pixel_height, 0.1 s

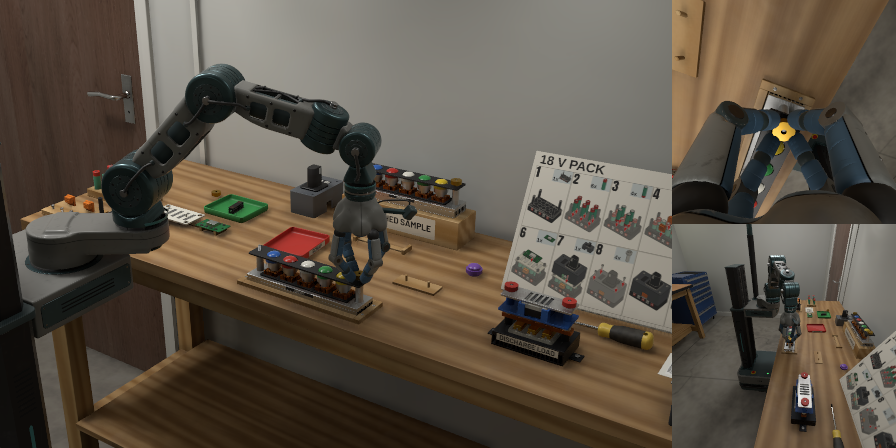R 44 783 1567, 0 100 0, -85 0 -53, 20, tips 0 -19 157, 19 0 157, 0 20 157, -20 0 157. Base. Camera 875, 0 40 92, 100 0 0

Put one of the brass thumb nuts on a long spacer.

R359270092500489500505t500496500i504500500m500504500r496500500 B500500500
